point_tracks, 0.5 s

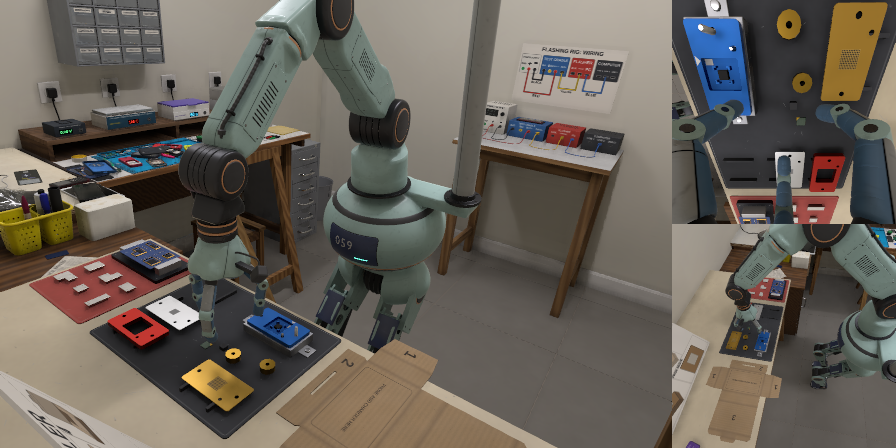R -189 153 757, -5 91 41, -92 12 -38, 88, tips 0 -59 147, 42 24 146, -42 25 146. Base. Camera 514, 6 -91 -41
0: (218.0, 250.8, 0.708)
1: (253.7, 308.1, 0.778)
2: (188.1, 320.7, 0.737)
3: (0.000, -0.059, 0.147)
4: (0.042, 0.024, 0.146)
5: (-0.042, 0.025, 0.146)
base: (0.000, 0.000, 0.000)

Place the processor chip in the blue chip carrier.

0: (197.0, 261.1, 0.700)
1: (221.8, 320.8, 0.761)
2: (181.2, 328.7, 0.736)
3: (0.000, -0.039, 0.141)
4: (0.022, 0.013, 0.133)
5: (-0.022, 0.012, 0.133)
